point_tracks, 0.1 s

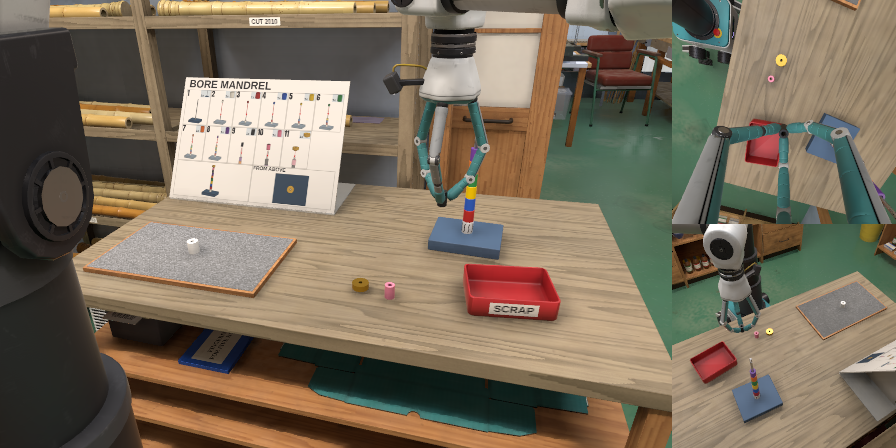R 164 -46 745, 3 90 44, 46 -40 79, 10, tips 0 -12 198, 10 5 198, -10 5 198. Camera 1210, -2 -90 -43
0: (447.2, 115.2, 0.693)
1: (438.9, 196.3, 0.733)
2: (444.6, 189.5, 0.757)
3: (0.000, -0.012, 0.198)
4: (0.010, 0.005, 0.198)
5: (-0.010, 0.005, 0.198)

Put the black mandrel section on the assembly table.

0: (432.9, 169.2, 0.685)
1: (426.0, 246.7, 0.729)
2: (430.1, 241.0, 0.745)
3: (0.000, 0.001, 0.193)
4: (-0.005, -0.005, 0.191)
5: (0.005, -0.005, 0.191)
